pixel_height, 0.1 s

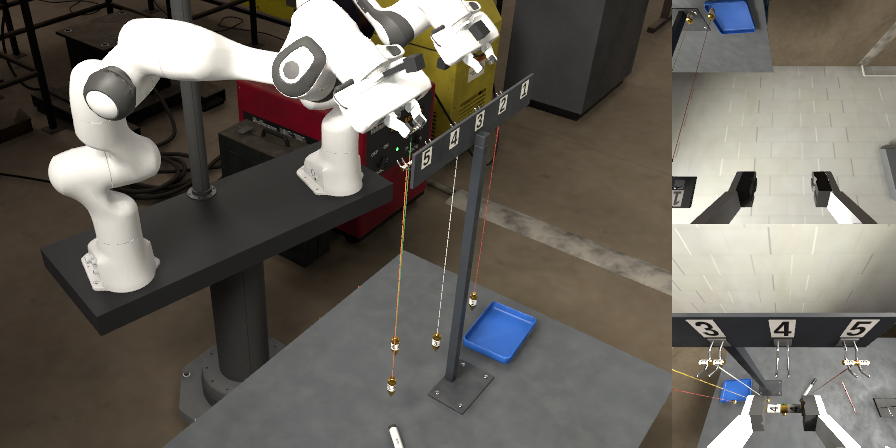R 136 610 1181, 65 56 -51, -62 1 -78, 29. L 352 694 1660, 61 63 -49, 63 0 78, 46. Camera 1259, 0 57 82, 100 -1 0

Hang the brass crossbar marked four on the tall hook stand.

R412123650500500500472
